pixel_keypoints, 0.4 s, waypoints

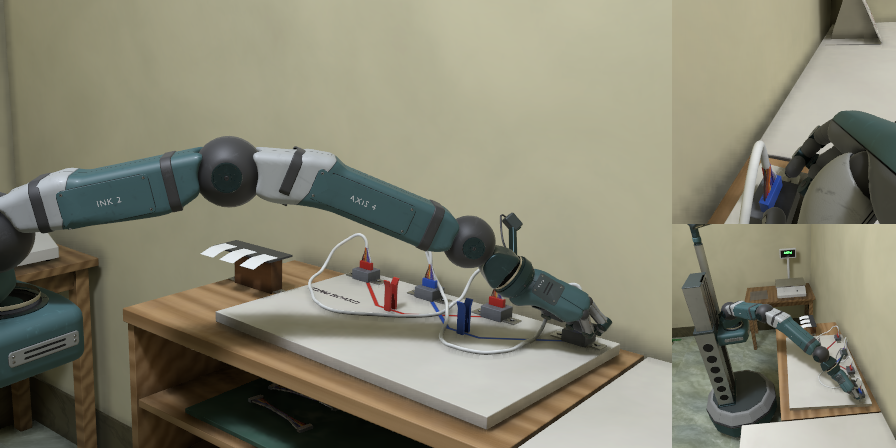R 370 158 1326, 42 57 71, 74 24 -63, 20, tips 17 23 106, 17 71 108, 7 43 74. Base. Camera 505, 2 -97 -24

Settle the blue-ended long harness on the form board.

R703587470715647469734657471t500505499i501494498m500500499 B500500500
